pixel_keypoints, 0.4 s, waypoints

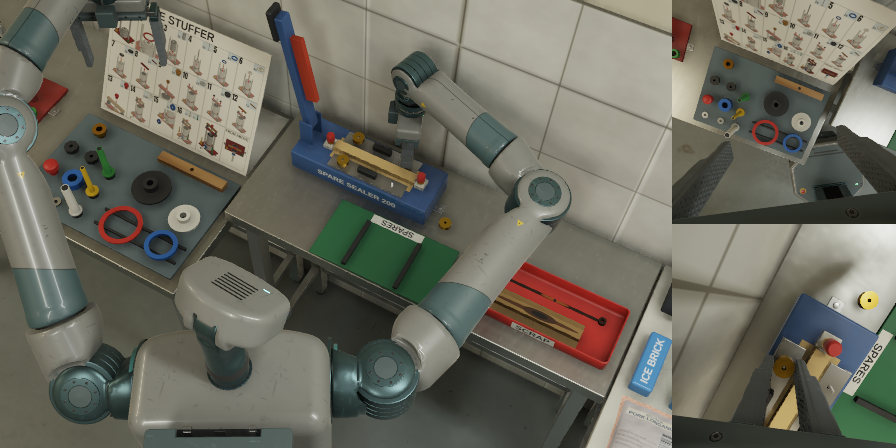R 154 -145 1915, 2 53 85, -17 84 -52, 26. L -396 -313 1690, 1 54 84, 100 -1 -1, 128. Base. Camera 2447, -2 -53 -85

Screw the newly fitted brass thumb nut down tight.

R573345500577392496563403504 L277182500330251500252252500 B500500500
